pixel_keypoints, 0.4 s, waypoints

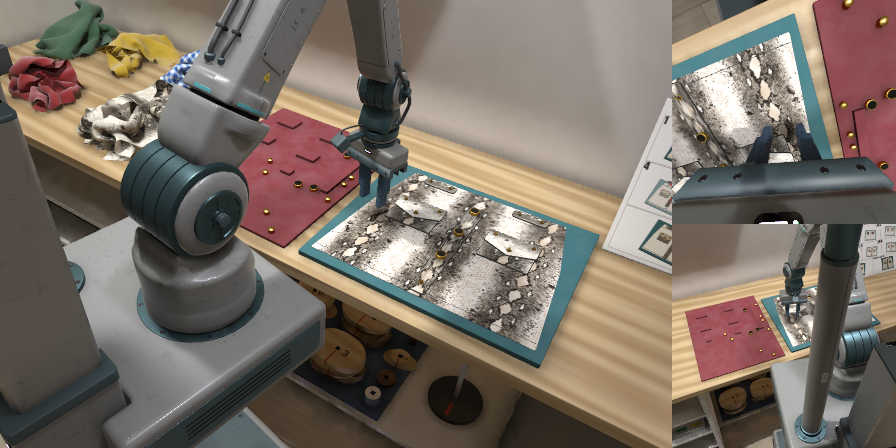R 71 -55 1087, -4 78 62, -67 -48 56, 34. Base. Camera 712, 4 -78 -62

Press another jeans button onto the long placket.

R473337581479424574467405577 B500500500
